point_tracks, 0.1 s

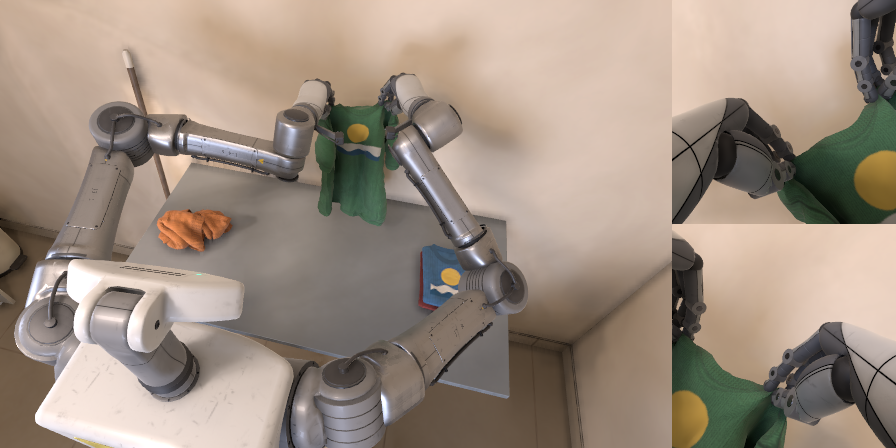R 129 -293 1004, -20 2 98, -15 -99 -1, 0, tips 19 50 132, 32 58 135, 7 60 136, -11 52 132. L -24 -283 1011, 15 2 99, -13 99 0, 0, tips 19 -54 131, 26 -65 137, 6 -58 135, -11 -54 131. Base. Camera 1104, 1 -62 -79
0: (405.9, 85.9, 0.886)
1: (388.3, 107.1, 1.004)
2: (387.1, 99.0, 1.003)
3: (0.019, 0.050, 0.132)
4: (0.032, 0.058, 0.135)
5: (0.007, 0.060, 0.136)
6: (-0.011, 0.052, 0.132)
10: (316.0, 91.9, 0.893)
11: (324.9, 112.3, 1.011)
12: (325.9, 104.2, 1.011)
13: (0.019, -0.054, 0.131)
14: (0.026, -0.065, 0.137)
15: (0.006, -0.058, 0.135)
16: (-0.011, -0.054, 0.131)
base: (0.000, 0.000, 0.000)

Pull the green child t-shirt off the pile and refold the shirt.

0: (395.7, 85.7, 0.893)
1: (380.8, 106.1, 1.011)
2: (379.9, 98.0, 1.011)
3: (0.022, 0.078, 0.116)
4: (0.021, 0.039, 0.127)
5: (0.006, 0.046, 0.129)
10: (307.4, 88.3, 0.904)
11: (318.5, 109.2, 1.022)
12: (319.9, 101.2, 1.022)
13: (0.021, -0.077, 0.117)
14: (0.021, -0.039, 0.125)
15: (0.006, -0.050, 0.130)
base: (0.000, 0.000, 0.001)
